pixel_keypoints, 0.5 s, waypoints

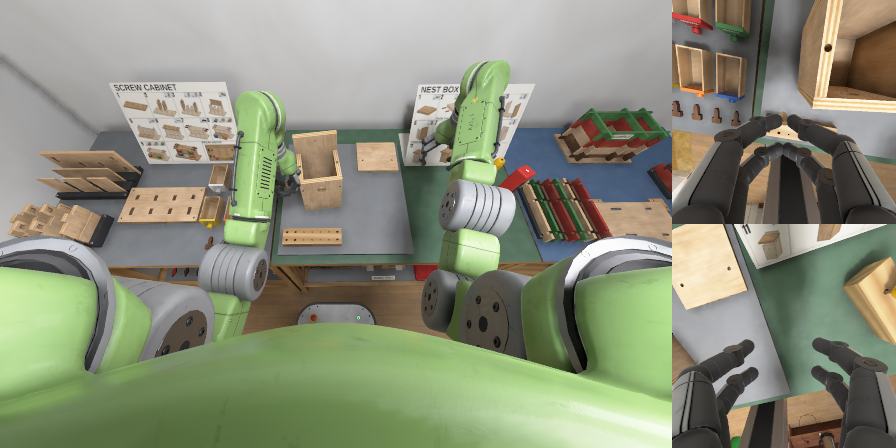R 326 -206 724, -1 42 91, 97 23 -10, 64, tips 18 -40 146, 18 40 146, -18 40 146, -18 -39 146. L -148 -109 669, 0 43 91, 99 -15 7, 3, tips 18 10 146, 18 -9 146, -18 -7 146, -18 5 146. Base. Head 0 65. Camera 783, 0 -42 -91

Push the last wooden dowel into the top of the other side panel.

R617359500585399501614408499t500500500i500500500m500500500r500500500 L451358507462405505457405507t500493497i500509496m500509496r500491496 B500500500
